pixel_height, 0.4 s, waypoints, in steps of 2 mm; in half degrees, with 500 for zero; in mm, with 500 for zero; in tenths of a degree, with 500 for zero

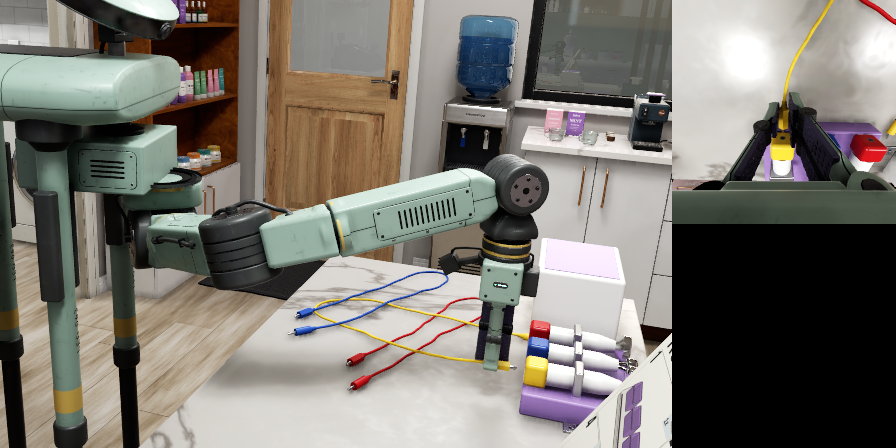R 242 451 899, 0 100 0, 27 0 96, 11. Base. Camera 1375, 2 29 96, 100 -5 0

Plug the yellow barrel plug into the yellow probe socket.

R491353462500500500489 B500500500
